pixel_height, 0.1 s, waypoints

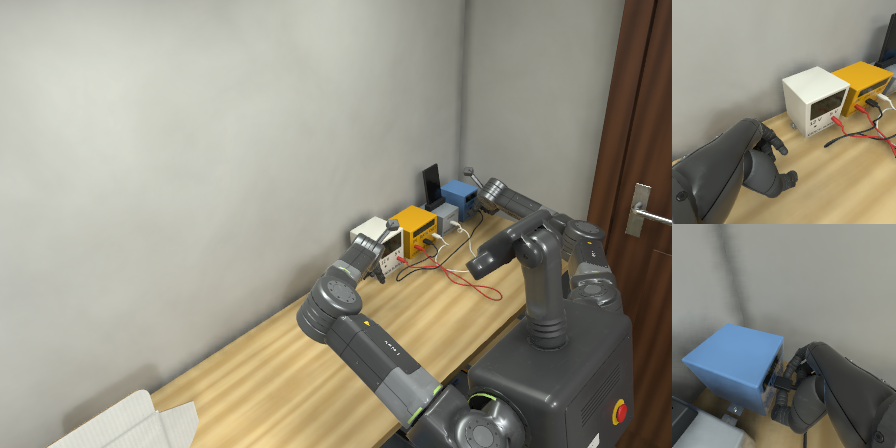R 382 981 1649, -41 82 39, 69 0 72, 10, tips 17 29 106, 18 62 108, 7 45 63, -10 43 56, -22 42 51. L 38 919 1240, 40 89 23, 59 -5 -80, 15, tips 15 -26 125, 15 -68 126, 6 -43 74, -10 -41 66, -22 -39 60. Base. Camera 1012, -4 52 86, 100 7 0

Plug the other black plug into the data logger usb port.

R473206048500500500502t500499500i499501500m500499501r500499501l501499501 L375275094501500501501t500500500i500500500m500500500r500500500l500500500
